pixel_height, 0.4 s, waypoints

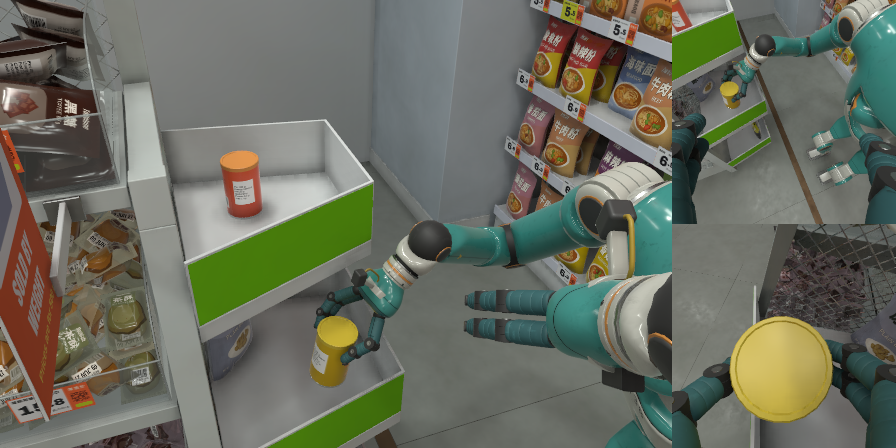R -7 716 692, -68 67 -29, -49 -12 86, 63, tips 0 -42 145, 12 37 147, -12 39 146. L 194 348 357, 5 68 73, 100 2 -9, 126, tips 0 75 145, 12 -74 147, -12 -74 147. Camera 963, 0 57 82, 100 1 0

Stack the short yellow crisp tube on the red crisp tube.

R319303381494490498485t500519497i500486498m500485498 L561319614
